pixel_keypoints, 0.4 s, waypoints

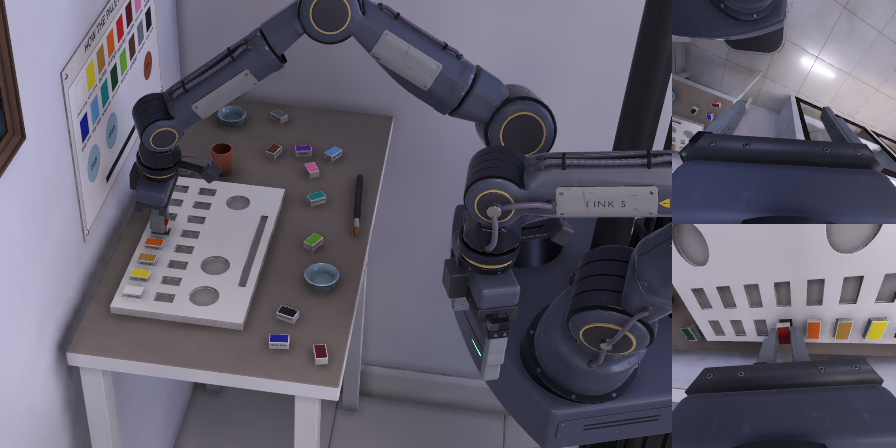R -294 -7 1870, -10 66 74, -16 72 -67, 18. L 168 133 1348, -3 78 62, 20 62 -76, 110. Base. Camera 1209, 3 -78 -62

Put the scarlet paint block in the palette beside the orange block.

R322418505328489501324508502 L648550500 B500500500
